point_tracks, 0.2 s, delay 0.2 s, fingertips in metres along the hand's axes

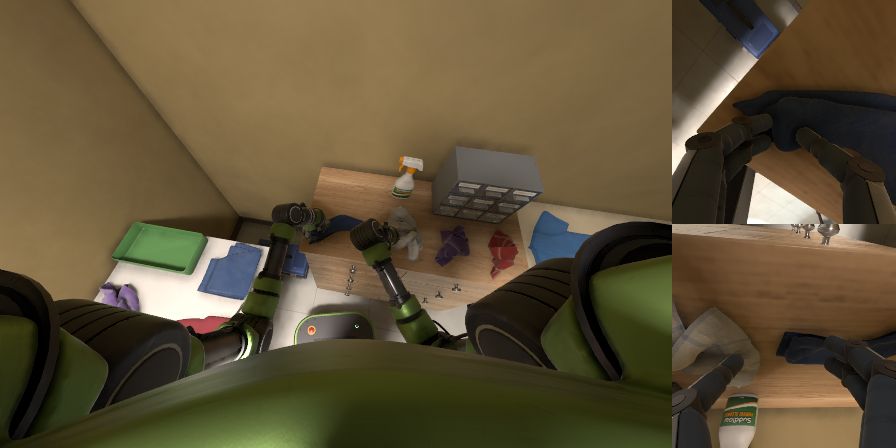R 160 50 846, 1 8 100, -100 -2 1, 80, tips 0 -49 146, 12 48 147, -12 48 147. L -72 35 903, 7 42 90, 87 -47 16, 24, tips 0 21 145, 12 -20 146, -12 -20 147. Base. Camera 1015, 0 -46 -89
0: (384.0, 235.3, 0.727)
1: (390.6, 236.5, 0.846)
2: (364.1, 236.0, 0.847)
3 thumb: (0.000, -0.049, 0.146)
4 index: (0.012, 0.048, 0.147)
5 middle: (-0.012, 0.048, 0.147)
10: (312.4, 218.4, 0.795)
11: (321.8, 229.0, 0.906)
12: (312.3, 234.2, 0.899)
13 thumb: (0.000, 0.021, 0.145)
14 index: (0.012, -0.020, 0.146)
15 middle: (-0.012, -0.020, 0.147)
base: (0.000, 0.000, 0.000)

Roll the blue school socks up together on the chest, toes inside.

0: (384.0, 235.4, 0.727)
1: (390.6, 236.5, 0.846)
2: (364.1, 236.0, 0.847)
3 thumb: (0.000, -0.050, 0.146)
4 index: (0.012, 0.048, 0.146)
10: (312.5, 219.2, 0.799)
11: (321.9, 229.7, 0.911)
12: (312.4, 234.8, 0.904)
14 index: (0.012, -0.019, 0.147)
